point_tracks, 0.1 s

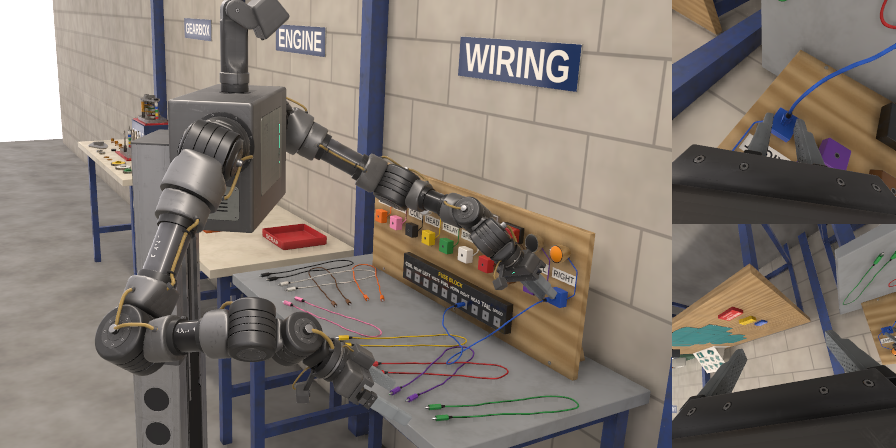R 100 298 1281, 80 53 27, -14 -27 95, 110. L 511 169 1836, 70 66 26, -45 13 88, 30. Base. Camera 865, 3 -96 -27
0: (337.0, 364.2, 1.248)
1: (402.2, 418.0, 1.219)
2: (385.7, 380.3, 1.343)
10: (513.1, 260.4, 1.805)
11: (537.6, 292.9, 1.858)
12: (551.8, 292.0, 1.814)
base: (0.000, 0.000, 0.000)

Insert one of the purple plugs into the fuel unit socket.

0: (336.9, 364.1, 1.248)
1: (402.1, 417.9, 1.219)
2: (385.6, 380.2, 1.343)
10: (506.2, 254.6, 1.788)
11: (531.7, 287.4, 1.840)
12: (545.5, 286.4, 1.796)
